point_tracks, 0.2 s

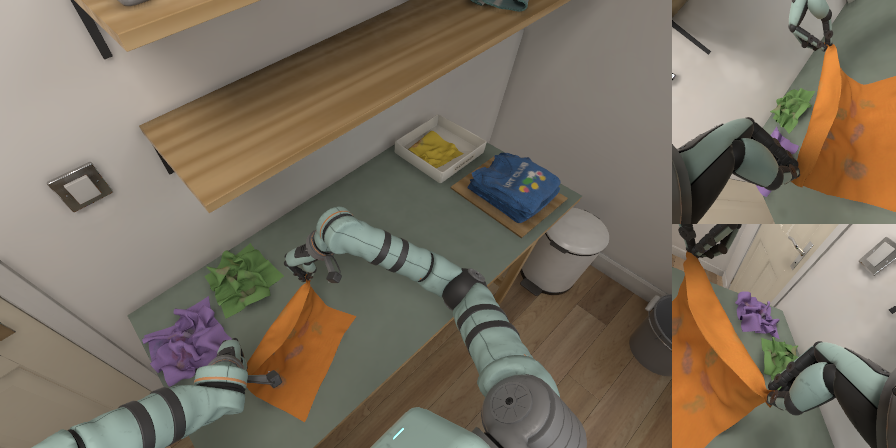R -77 121 890, 7 62 78, -98 -10 17, 0, tips 12 27 105, 19 37 104, 3 39 104. L -189 286 772, 7 62 78, 40 70 -59, 0, tips 12 -30 104, 17 -36 103, 4 -39 106. Base. Camera 1720, -7 -62 -78
0: (293.7, 245.6, 0.797)
1: (305.9, 275.8, 0.889)
2: (297.6, 274.8, 0.892)
3: (0.012, 0.027, 0.105)
4: (0.019, 0.037, 0.104)
5: (0.003, 0.039, 0.104)
10: (223.5, 342.7, 0.678)
11: (242.3, 369.9, 0.766)
12: (239.8, 360.7, 0.777)
13: (0.012, -0.030, 0.104)
14: (0.017, -0.036, 0.103)
15: (0.004, -0.039, 0.106)
base: (0.000, 0.000, 0.000)

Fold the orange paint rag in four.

0: (288.6, 246.8, 0.814)
1: (301.1, 276.2, 0.906)
2: (292.8, 275.1, 0.910)
3: (0.013, 0.039, 0.101)
4: (0.017, 0.031, 0.101)
5: (0.004, 0.038, 0.104)
10: (218.5, 341.7, 0.694)
11: (237.5, 368.4, 0.782)
12: (235.1, 359.4, 0.793)
13: (0.013, -0.039, 0.101)
14: (0.017, -0.032, 0.101)
15: (0.004, -0.036, 0.103)
